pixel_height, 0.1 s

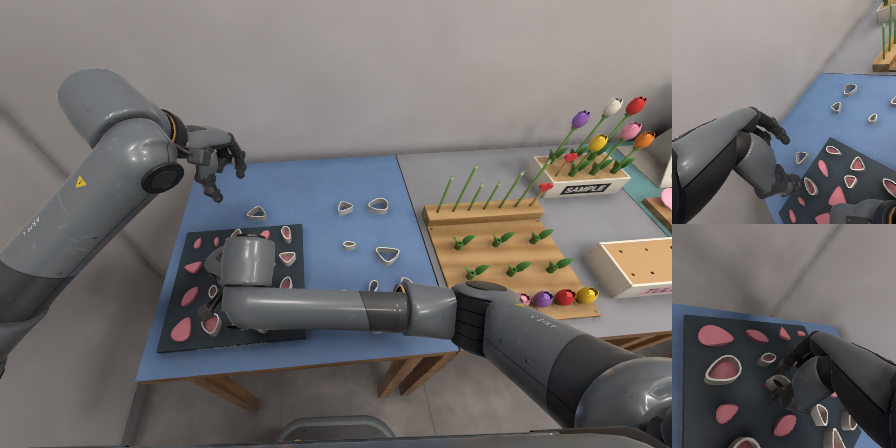R -217 574 282, 1 100 -1, -75 1 66, 7, tips 16 29 123, 25 61 125, 6 45 65, -13 42 58. L -195 373 386, 0 100 0, -28 0 -96, 30, tips 17 -14 123, 26 -78 125, 6 -43 75, -13 -40 66. Base. Head -2 52. Camera 617, 0 79 61, 100 0 0

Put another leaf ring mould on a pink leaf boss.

R233287035500500500493t501506498i500494498m500500500r500499501 L225181244500500500501t500500500i500500500m500500500r500500500 B500500500 E499500
